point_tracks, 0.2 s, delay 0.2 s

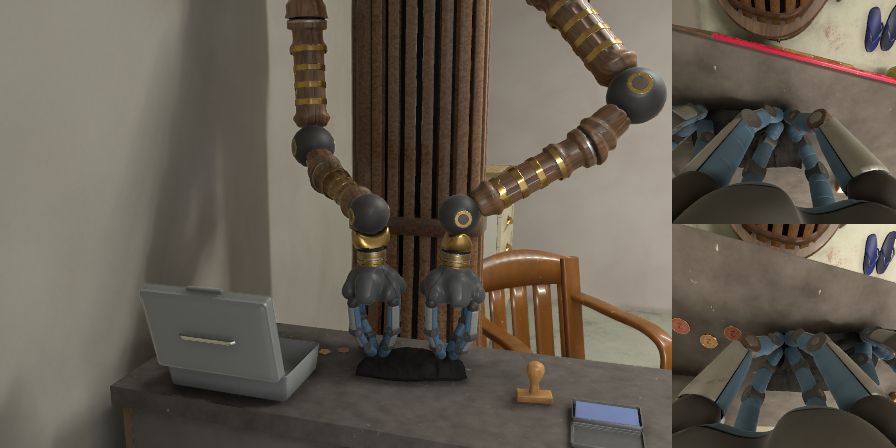R 88 255 1429, 8 98 20, 60 12 -79, 9, tips 0 -13 181, 14 0 181, -1 16 181, -16 0 180. L 229 257 1411, -5 97 22, 79 -9 60, 7, tips 0 12 180, 14 0 181, 1 -14 181, -19 1 179. Camera 577, -1 -98 -21
0: (373.3, 289.9, 1.405)
1: (372.5, 342.9, 1.441)
2: (381.6, 346.5, 1.418)
3: (0.000, -0.013, 0.181)
4: (0.014, 0.000, 0.181)
5: (-0.001, 0.016, 0.181)
6: (-0.016, 0.000, 0.180)
10: (450.8, 292.3, 1.385)
11: (450.1, 346.3, 1.419)
12: (441.2, 348.9, 1.403)
13: (0.000, 0.012, 0.180)
14: (0.014, 0.000, 0.181)
15: (0.001, -0.014, 0.181)
16: (-0.019, 0.001, 0.179)

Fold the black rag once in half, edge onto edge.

0: (373.8, 291.1, 1.405)
1: (374.6, 344.6, 1.438)
2: (380.8, 347.1, 1.422)
3: (0.000, 0.023, 0.154)
4: (-0.034, 0.000, 0.140)
5: (0.000, -0.031, 0.141)
6: (0.031, 0.000, 0.141)
10: (450.9, 294.1, 1.385)
11: (448.7, 348.2, 1.418)
12: (442.0, 350.2, 1.406)
13: (0.000, -0.022, 0.155)
14: (-0.035, 0.000, 0.140)
15: (0.000, 0.033, 0.140)
16: (0.027, 0.000, 0.144)
